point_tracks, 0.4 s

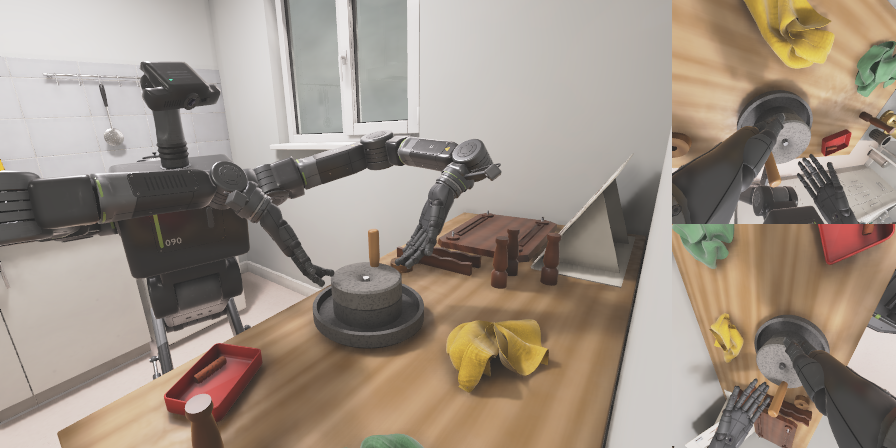R -13 22 681, 97 -6 21, 2 98 18, 16, tips 55 104 75, 25 142 98, 8 128 121, -16 139 104, -40 122 85. L 126 4 708, -96 19 -18, -15 -97 -20, 12, tips 56 -104 74, 26 -132 108, 2 -130 121, -16 -140 103, -40 -123 85. Base. Camera 416, -7 -96 -29
0: (267.3, 238.3, 0.656)
1: (328.3, 225.1, 0.678)
2: (328.8, 242.8, 0.685)
3: (0.055, 0.104, 0.075)
4: (0.025, 0.142, 0.098)
5: (0.008, 0.128, 0.121)
6: (-0.016, 0.139, 0.104)
7: (-0.040, 0.122, 0.085)
10: (448.3, 214.3, 0.730)
11: (395.0, 217.4, 0.705)
12: (396.8, 232.4, 0.712)
13: (0.056, -0.104, 0.074)
14: (0.026, -0.132, 0.108)
15: (0.002, -0.130, 0.121)
16: (-0.016, -0.140, 0.103)
17: (-0.040, -0.123, 0.085)
base: (0.000, 0.000, 0.000)

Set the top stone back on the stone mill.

0: (253.3, 196.8, 0.649)
1: (314.9, 180.3, 0.670)
2: (316.3, 204.9, 0.678)
3: (0.056, 0.103, 0.075)
4: (0.027, 0.143, 0.097)
5: (0.005, 0.153, 0.102)
6: (-0.018, 0.145, 0.097)
7: (-0.040, 0.123, 0.084)
10: (451.4, 175.5, 0.731)
11: (398.1, 171.6, 0.703)
12: (400.2, 195.1, 0.713)
14: (0.026, -0.143, 0.097)
15: (0.004, -0.153, 0.103)
16: (-0.018, -0.144, 0.098)
17: (-0.040, -0.122, 0.085)
